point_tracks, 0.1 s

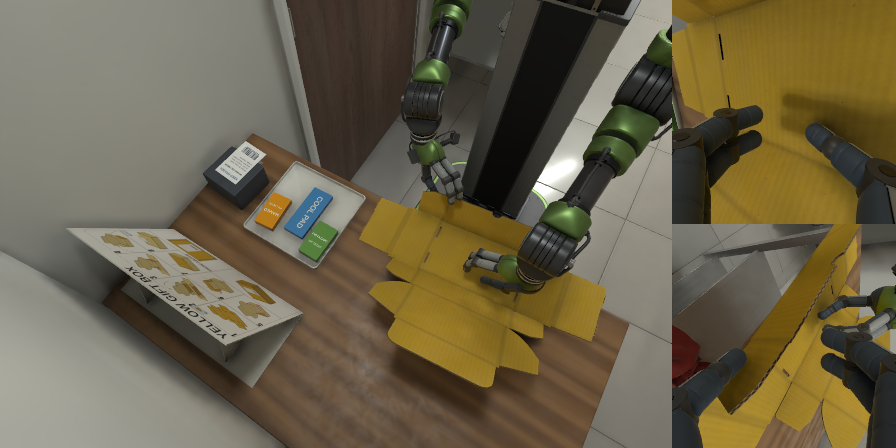R 258 -67 1034, 41 89 20, 27 9 -96, 61, tips 0 -40 145, 12 38 146, -12 38 146. L 320 109 982, -42 8 90, 69 67 27, 35, tips 0 27 145, 12 -26 146, -12 -26 146. Base. Camera 979, -9 -46 -88
0: (425.5, 147.6, 1.010)
1: (435.8, 194.1, 1.073)
2: (453.4, 195.1, 0.995)
3: (0.000, -0.040, 0.145)
4: (0.012, 0.038, 0.146)
5: (-0.012, 0.038, 0.146)
10: (521.2, 272.8, 0.874)
11: (485.3, 279.2, 0.989)
12: (470.4, 263.6, 0.974)
13: (0.000, 0.027, 0.145)
14: (0.012, -0.026, 0.146)
15: (-0.012, -0.026, 0.146)
base: (0.000, 0.000, 0.000)

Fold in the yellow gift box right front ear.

0: (413.9, 151.7, 1.009)
1: (425.7, 197.0, 1.074)
2: (445.0, 197.3, 0.998)
10: (520.2, 272.9, 0.883)
11: (487.3, 281.4, 1.002)
12: (467.3, 260.4, 0.981)
13: (0.000, 0.046, 0.148)
14: (0.012, -0.026, 0.147)
15: (-0.012, -0.026, 0.147)
base: (0.000, 0.000, -0.001)
